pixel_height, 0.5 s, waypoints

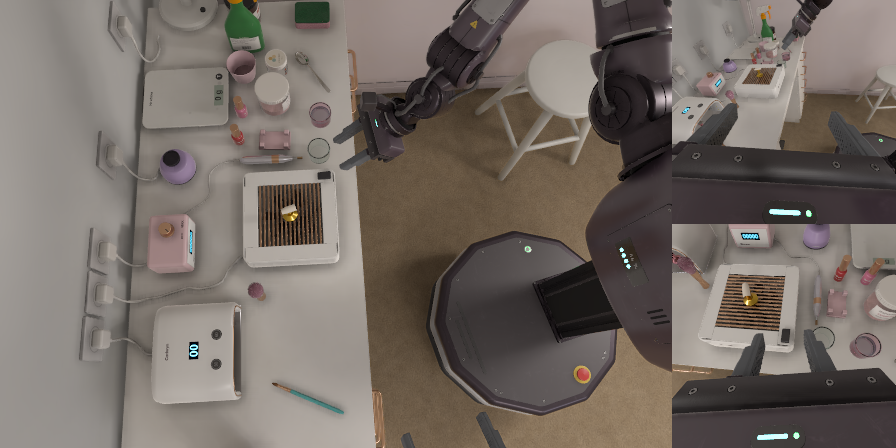R 13 904 417, -69 71 -15, -22 0 98, 46. L 156 779 -77, -28 37 88, 95 21 22, 110. Camera 1060, 0 96 29, 100 0 0

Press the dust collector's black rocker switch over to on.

R350146172500500500554 L445432281
